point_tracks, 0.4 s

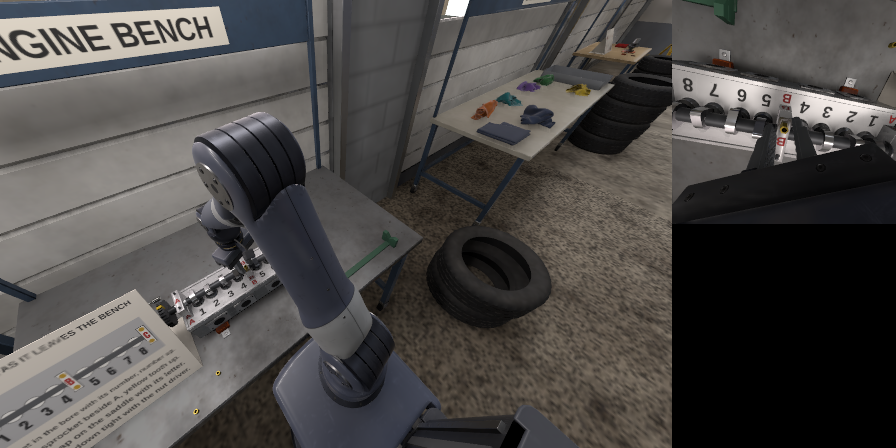R -283 130 698, 0 67 74, -37 69 -62, 24. Base. Head -40 48. Camera 778, 0 -67 -74
0: (230.9, 241.1, 0.609)
1: (248.4, 259.0, 0.712)
2: (239.6, 270.4, 0.684)
base: (0.000, 0.000, 0.000)
head: (-0.704, 0.837)

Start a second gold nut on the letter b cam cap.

0: (217.9, 253.6, 0.564)
1: (236.2, 270.3, 0.668)
2: (231.3, 284.0, 0.639)
head: (-0.701, 0.837)
